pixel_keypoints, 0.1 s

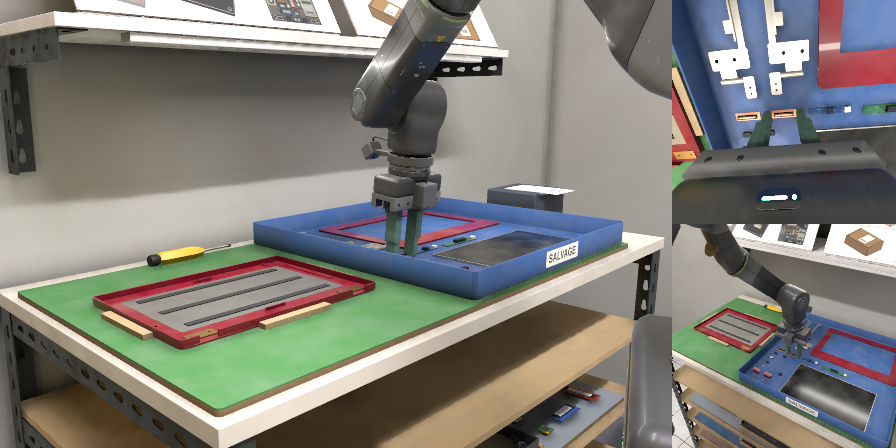R 103 41 1010, -7 96 26, 71 -14 69, 35. Base. Camera 1064, 0 -98 -20

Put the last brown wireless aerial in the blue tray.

R571420499553536499575528499 B500500500
